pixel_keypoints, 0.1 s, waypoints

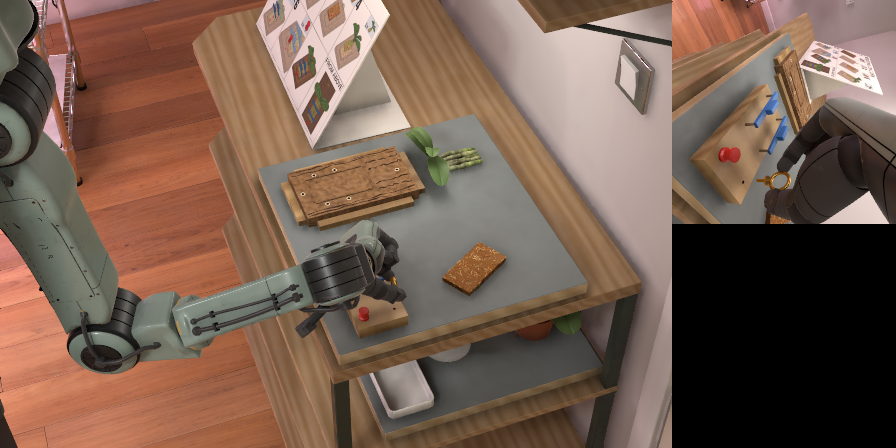R 84 89 1697, 60 41 69, -32 -67 68, 11, tips 19 35 149, 21 77 150, 8 52 82, -14 48 73. Base. Camera 1372, -4 -70 -71

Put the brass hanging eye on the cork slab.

R508490513556545515552531511t501507499i501495499m500500500r500500499 B501500500
